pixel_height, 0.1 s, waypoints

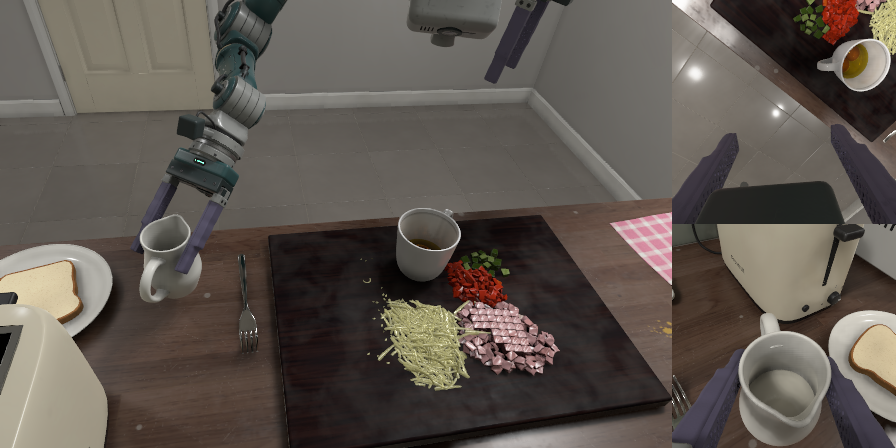R -195 463 418, -37 56 -74, -90 0 44, 61. L 258 280 641, -16 99 -3, -56 -11 -82, 80. Camera 578, 5 69 73, 100 -7 0

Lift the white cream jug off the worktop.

R162247118499514499490 L503064299500500500500
